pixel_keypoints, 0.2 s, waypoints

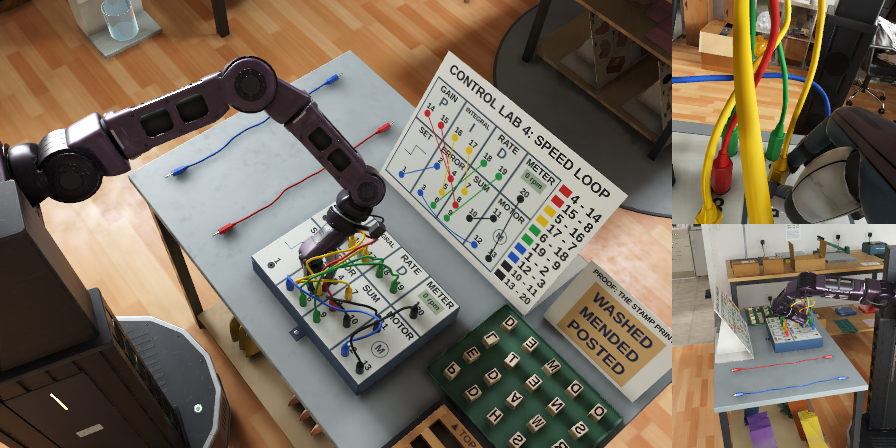R -26 113 1232, 7 87 48, -95 20 -22, 0, tips 17 35 103, 12 56 107, 6 37 53, -8 36 47, -18 35 43. Base. Camera 1170, 1 -53 -85

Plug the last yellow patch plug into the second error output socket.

R477506499489590500475594499t499494499i500506499m500500501r500500500l500500500 B500500500
